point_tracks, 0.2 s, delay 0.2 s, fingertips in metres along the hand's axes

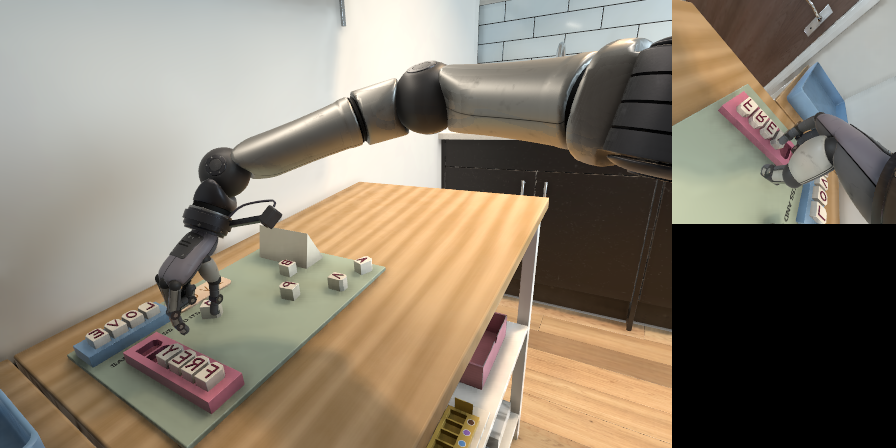R -186 127 520, 9 93 36, -59 34 -73, 22, tips 12 15 104, 13 63 105, 6 37 59, -8 34 53. Base. Camera 354, -10 -93 -36
0: (176.6, 235.2, 0.477)
1: (211.0, 308.2, 0.536)
2: (184.3, 324.4, 0.505)
3 thumb: (0.012, 0.015, 0.104)
4 index: (0.013, 0.063, 0.105)
5 middle: (0.006, 0.037, 0.059)
6 ring: (-0.008, 0.034, 0.053)
base: (0.000, 0.000, 0.000)

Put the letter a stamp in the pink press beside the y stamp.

0: (268.3, 201.4, 0.553)
1: (290.8, 269.4, 0.609)
2: (269.0, 280.3, 0.582)
3 thumb: (0.013, 0.015, 0.104)
5 middle: (0.006, 0.036, 0.062)
6 ring: (-0.008, 0.033, 0.055)
